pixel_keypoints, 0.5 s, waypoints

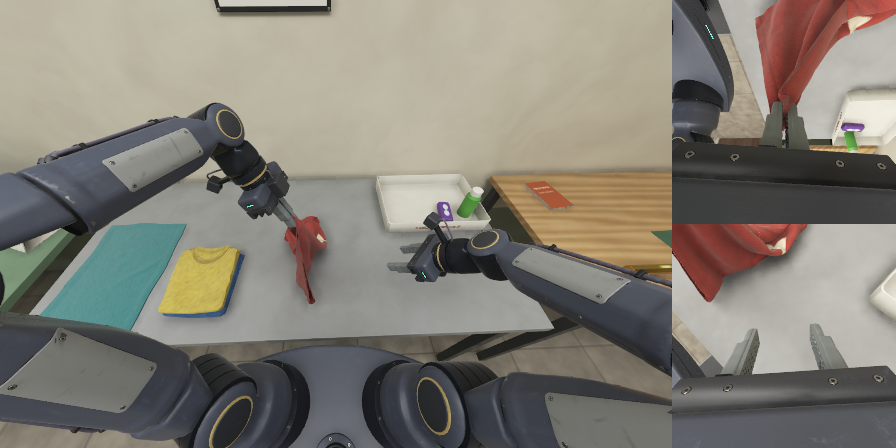R 163 88 578, -50 15 85, 64 -59 49, 56. L -100 -8 504, 42 63 65, 14 -76 64, 3. Base. Head 0 50. Camera 710, 0 -64 -77

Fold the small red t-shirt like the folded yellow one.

R566570544526585540540558533 L421433500456485504454501496 B500500500 E500499
